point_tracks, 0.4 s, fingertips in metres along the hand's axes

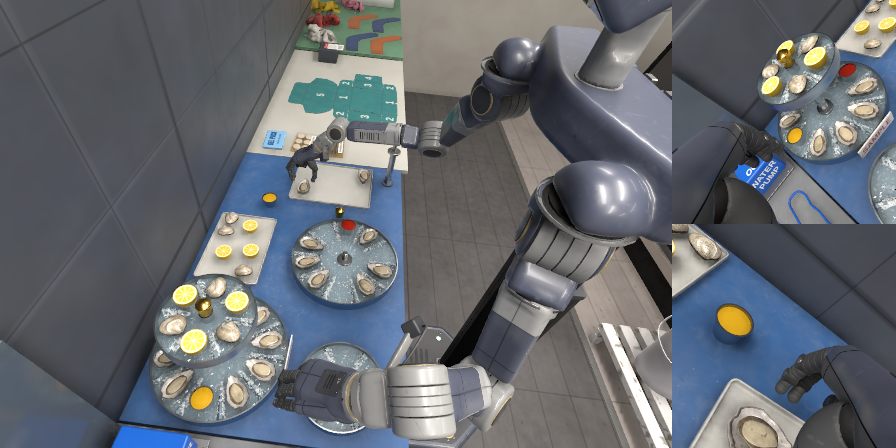R -119 -168 1300, -7 68 73, -99 -15 6, 56, tips 15 11 124, 24 82 125, 7 82 125, -10 40 66, -21 39 59. L -20 277 570, -7 68 73, 90 36 -25, 96, tips 15 12 123, 21 -106 124, 4 -106 125, -13 -107 122, -28 -104 102. Base. Camera 910, 6 -68 -73
0: (302.1, 149.1, 1.212)
1: (312.4, 178.1, 1.298)
2: (291.9, 175.0, 1.302)
3 thumb: (0.015, 0.011, 0.124)
4 index: (0.024, 0.082, 0.125)
5 middle: (0.007, 0.082, 0.125)
6 ring: (-0.010, 0.040, 0.066)
7 little: (-0.021, 0.039, 0.059)
10: (326.0, 367.9, 0.483)
11: (355.6, 415.1, 0.556)
12: (290.6, 380.1, 0.585)
13 thumb: (0.015, 0.012, 0.123)
14 index: (0.021, -0.106, 0.124)
15 middle: (0.004, -0.106, 0.125)
16 ring: (-0.013, -0.107, 0.122)
17 little: (-0.028, -0.104, 0.102)
base: (0.000, 0.000, 0.000)

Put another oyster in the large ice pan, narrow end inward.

0: (302.5, 157.7, 1.239)
1: (312.5, 185.9, 1.324)
2: (292.4, 182.7, 1.329)
4 index: (0.023, 0.083, 0.125)
10: (325.8, 368.0, 0.483)
11: (355.6, 415.2, 0.556)
12: (290.6, 380.1, 0.585)
